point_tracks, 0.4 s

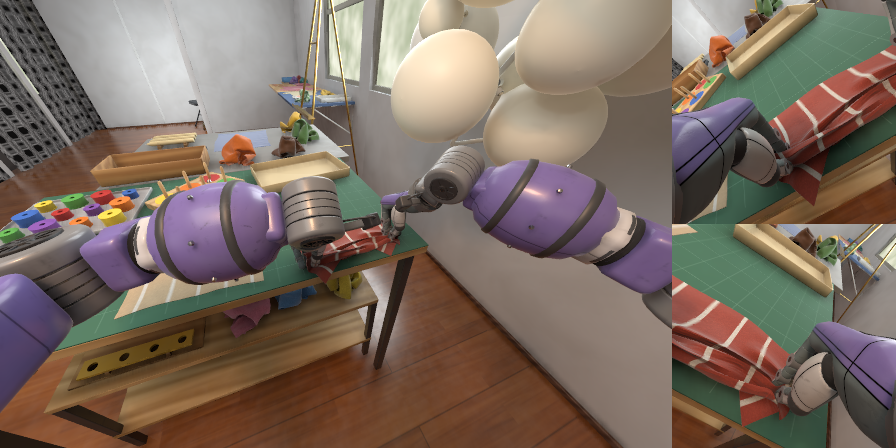R 127 25 538, -3 81 59, -34 -56 75, 0, tips 12 41 122, 22 49 125, 5 53 125, -13 47 122. L -45 78 468, 2 79 61, 35 57 -75, 0, tips 14 -45 122, 21 -54 127, 4 -55 124, -12 -48 122. Base. Head 0 37. Camera 362, 0 -80 -60
0: (397.7, 188.7, 0.467)
1: (390.1, 236.0, 0.530)
2: (385.8, 231.0, 0.545)
3: (0.012, 0.041, 0.122)
4: (0.022, 0.049, 0.125)
5: (0.005, 0.053, 0.125)
6: (-0.013, 0.047, 0.122)
10: (307.8, 213.8, 0.395)
11: (314.8, 263.9, 0.461)
12: (312.2, 257.3, 0.476)
13: (0.014, -0.045, 0.122)
14: (0.021, -0.054, 0.127)
15: (0.004, -0.055, 0.124)
16: (-0.012, -0.048, 0.122)
base: (0.000, 0.000, 0.000)
head: (0.000, 0.649)

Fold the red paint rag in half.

0: (399.3, 190.4, 0.463)
1: (391.5, 237.9, 0.526)
2: (387.1, 232.9, 0.541)
3: (0.019, 0.071, 0.106)
4: (0.018, 0.026, 0.113)
5: (0.005, 0.042, 0.119)
6: (-0.013, 0.047, 0.121)
10: (308.7, 216.4, 0.390)
11: (315.6, 266.8, 0.456)
12: (312.9, 260.1, 0.471)
13: (0.020, -0.074, 0.106)
14: (0.019, -0.028, 0.115)
15: (0.005, -0.047, 0.120)
head: (0.002, 0.649)
